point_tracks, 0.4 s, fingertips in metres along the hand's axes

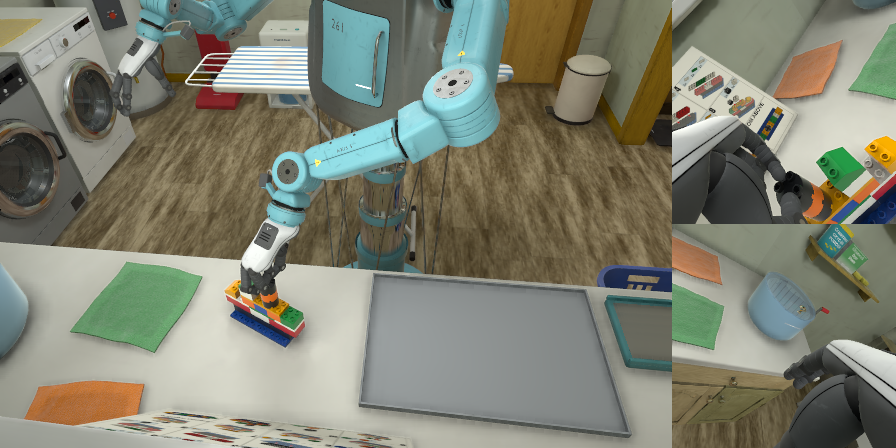R -434 -285 1090, 4 73 68, -73 49 -48, 96, tips 15 -12 123, 21 106 124, 4 106 125. L -125 112 865, 5 73 68, 57 -58 58, 8, tips 18 -31 107, 18 -62 107, 7 -45 63. Base. Camera 794, -5 -73 -68
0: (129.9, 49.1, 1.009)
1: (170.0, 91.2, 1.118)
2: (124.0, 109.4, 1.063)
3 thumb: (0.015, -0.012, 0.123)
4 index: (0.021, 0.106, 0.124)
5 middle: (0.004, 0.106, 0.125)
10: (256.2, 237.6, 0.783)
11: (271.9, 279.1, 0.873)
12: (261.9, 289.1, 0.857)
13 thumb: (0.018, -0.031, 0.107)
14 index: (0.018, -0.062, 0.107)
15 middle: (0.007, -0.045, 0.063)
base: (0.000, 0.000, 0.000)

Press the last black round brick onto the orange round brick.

0: (129.9, 49.0, 1.009)
1: (170.0, 91.0, 1.118)
2: (123.9, 109.3, 1.062)
10: (256.0, 235.0, 0.780)
11: (271.9, 276.8, 0.870)
12: (261.6, 287.1, 0.853)
13 thumb: (0.018, -0.029, 0.107)
14 index: (0.018, -0.063, 0.107)
15 middle: (0.007, -0.046, 0.062)
